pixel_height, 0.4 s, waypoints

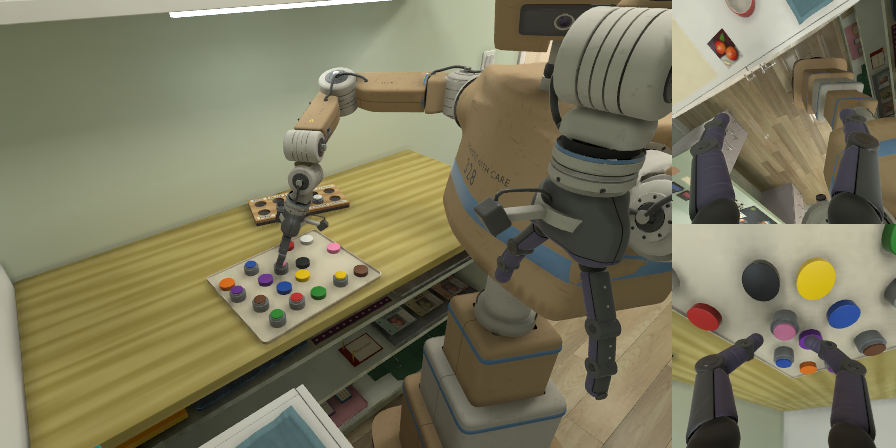R -160 610 844, -34 94 0, -1 0 -100, 48, tips 0 -33 146, 0 32 147. L 194 291 290, 0 100 0, -17 0 98, 126, tips 0 75 146, 0 -74 147. Base. Camera 661, -2 52 85, 100 3 0

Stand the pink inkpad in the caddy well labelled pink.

R280262029500500500486t500508500i500492500 L542317370
